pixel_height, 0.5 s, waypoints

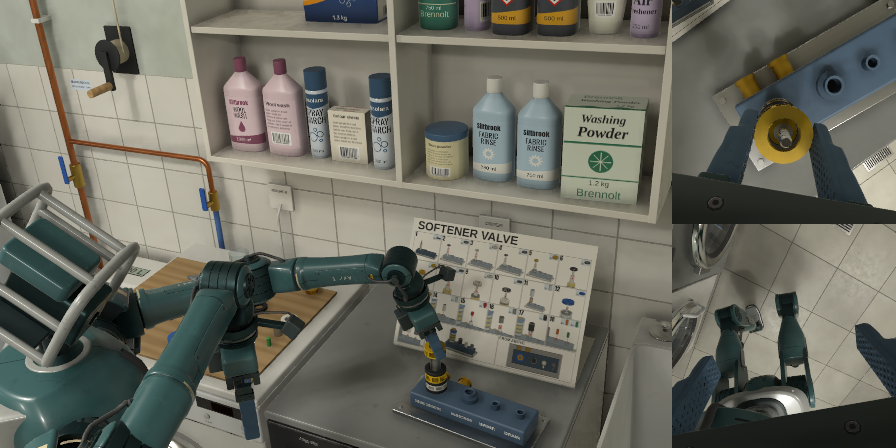R -196 747 911, 0 100 0, 20 0 -98, 110. L 118 938 1282, 30 95 7, 23 0 -97, 42. Base. Camera 1092, -4 45 89, 100 9 0

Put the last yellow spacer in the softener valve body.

L434360118500500500492 B500500500
